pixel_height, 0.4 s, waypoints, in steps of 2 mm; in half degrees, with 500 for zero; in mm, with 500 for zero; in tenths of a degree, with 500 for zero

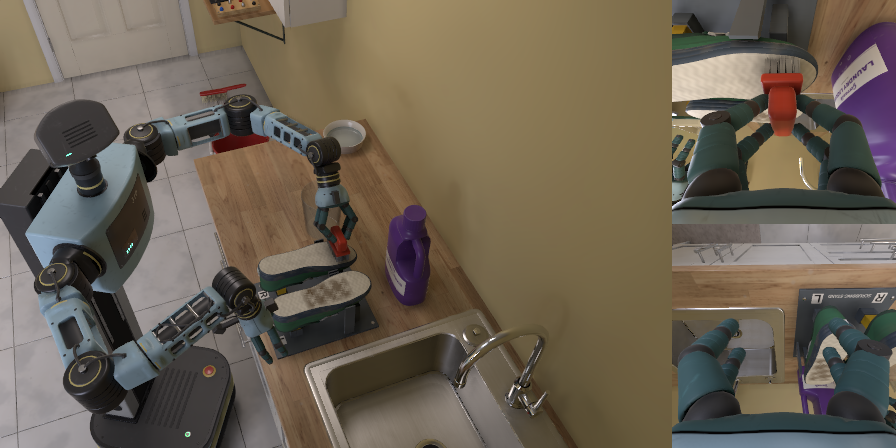R -143 1227 765, 24 96 11, -36 -2 93, 93, tips 19 -55 131, 19 54 131, -19 54 131, -19 -55 131. L 15 1231 1071, 18 81 -55, 94 2 34, 21, tips 19 17 130, 19 -21 131, -19 -19 130, -19 17 130. Base. Camera 2325, 1 74 67, 100 -1 0

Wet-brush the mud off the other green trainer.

R268333551500500500501t500500500i500500500m500501500r500500500 L339231553502499499485t500474486i500540477m500537478r500463476 B500500500
